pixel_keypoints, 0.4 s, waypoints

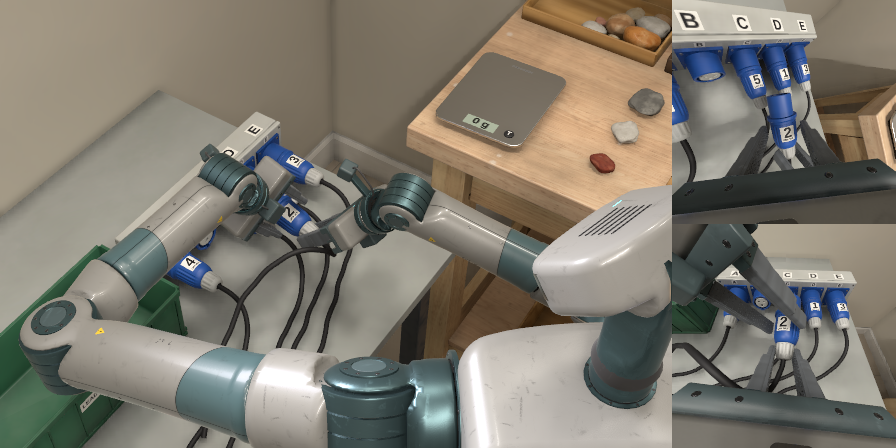R -38 19 1691, -55 20 81, 64 -52 57, 31. L -84 -16 1691, 29 17 94, 61 -79 -4, 60. Camera 2072, -1 -68 -74

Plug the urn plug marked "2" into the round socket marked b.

R516494500473520505480511495 L430469512468461511440516511
